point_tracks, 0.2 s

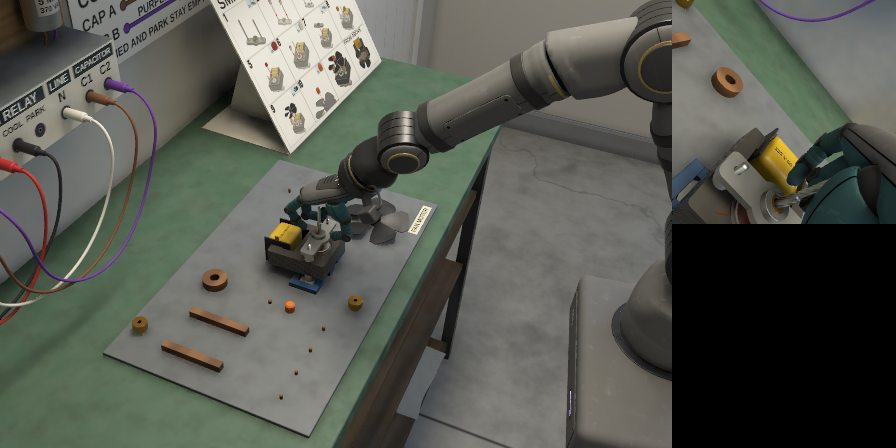R -25 16 1054, -3 75 66, -91 -29 28, 24, tips 13 14 91, 13 64 91, 5 36 59. Base. Camera 1608, 3 -77 -63
0: (319.7, 167.7, 0.974)
1: (331.9, 238.3, 1.047)
2: (304.3, 229.4, 1.060)
3: (0.013, 0.014, 0.091)
4: (0.013, 0.064, 0.091)
5: (0.005, 0.036, 0.059)
base: (0.000, 0.000, 0.000)

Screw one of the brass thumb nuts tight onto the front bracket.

0: (319.7, 167.3, 0.973)
1: (332.0, 238.0, 1.047)
2: (304.3, 229.0, 1.059)
3: (0.013, 0.014, 0.090)
4: (0.013, 0.064, 0.092)
5: (0.005, 0.036, 0.061)
